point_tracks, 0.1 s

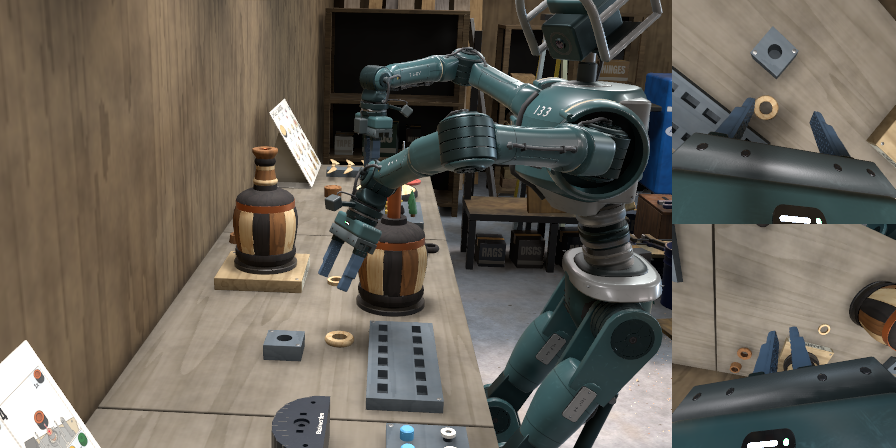R 86 -149 1929, -5 97 25, 44 25 -86, 17. L -3 103 1506, -42 91 6, -42 -26 87, 78. Base. Camera 634, 2 -96 -27
0: (372.7, 114.4, 1.898)
1: (366.2, 161.6, 1.945)
2: (373.4, 164.3, 1.913)
10: (359.5, 219.9, 1.498)
11: (323.0, 268.3, 1.549)
12: (344.3, 284.4, 1.464)
base: (0.000, 0.000, 0.000)

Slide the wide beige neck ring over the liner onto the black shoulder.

0: (372.6, 114.5, 1.898)
1: (366.3, 161.6, 1.945)
2: (373.4, 164.3, 1.913)
10: (362.6, 248.9, 1.489)
11: (326.5, 297.3, 1.539)
12: (349.2, 314.9, 1.455)
